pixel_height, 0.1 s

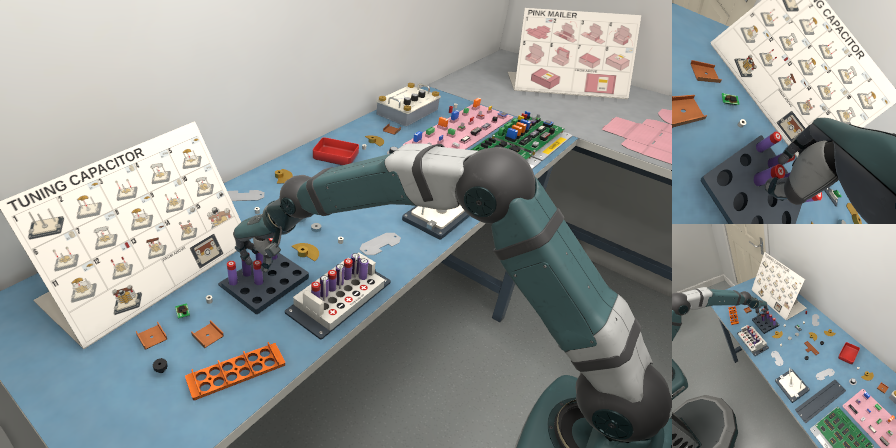R -143 728 820, 4 100 7, -86 0 50, 14, tips 15 27 124, 15 67 125, 7 44 74. Base. Camera 797, 2 60 80, 100 -3 0

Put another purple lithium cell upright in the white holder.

R255262069500500500500t500500500i500500500m500500500
